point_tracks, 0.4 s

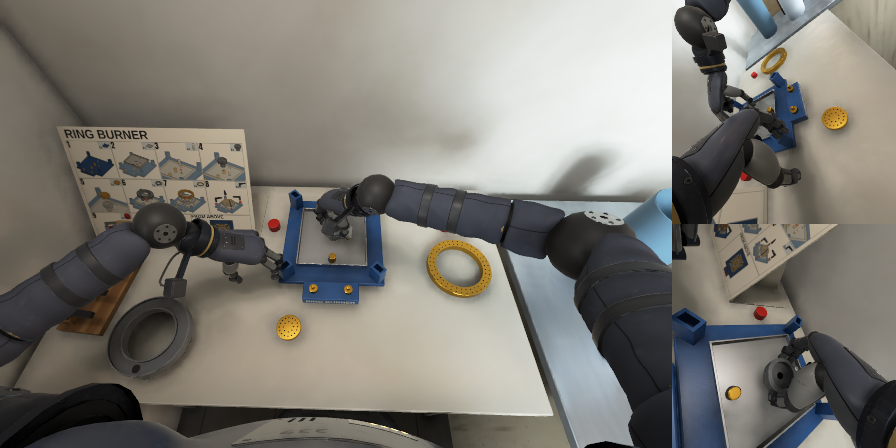R -8 5 731, 0 58 82, -68 -60 42, 49, tips 15 13 124, 24 77 125, 6 78 125, -10 43 56, -22 42 51. L -170 109 625, 0 59 81, -97 19 -13, 58, tips 15 -10 125, 23 -83 126, 6 -83 126, -10 -40 66, -21 -39 59. Base. Head 6 54. Camera 672, 0 -58 -81
0: (331.2, 193.2, 0.633)
1: (341.3, 233.5, 0.717)
2: (322.6, 216.8, 0.746)
3: (0.015, 0.013, 0.124)
4: (0.024, 0.077, 0.125)
5: (0.006, 0.078, 0.125)
6: (-0.010, 0.043, 0.056)
7: (-0.022, 0.042, 0.051)
10: (240.1, 244.5, 0.527)
11: (236.3, 278.2, 0.620)
12: (273.5, 270.5, 0.630)
13: (0.015, -0.010, 0.125)
14: (0.023, -0.083, 0.126)
15: (0.006, -0.083, 0.126)
16: (-0.010, -0.040, 0.066)
17: (-0.021, -0.039, 0.059)
base: (0.000, 0.000, 0.000)
head: (0.099, 0.950)

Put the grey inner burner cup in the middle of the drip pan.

0: (331.2, 195.6, 0.640)
1: (339.1, 233.4, 0.727)
2: (324.7, 220.4, 0.749)
3: (0.016, 0.032, 0.121)
4: (0.023, 0.067, 0.123)
5: (0.006, 0.069, 0.123)
6: (-0.011, 0.043, 0.055)
10: (240.1, 244.6, 0.527)
11: (236.3, 278.2, 0.619)
12: (273.5, 270.6, 0.630)
15: (0.006, -0.083, 0.125)
16: (-0.010, -0.040, 0.065)
17: (-0.021, -0.039, 0.060)
head: (0.098, 0.950)
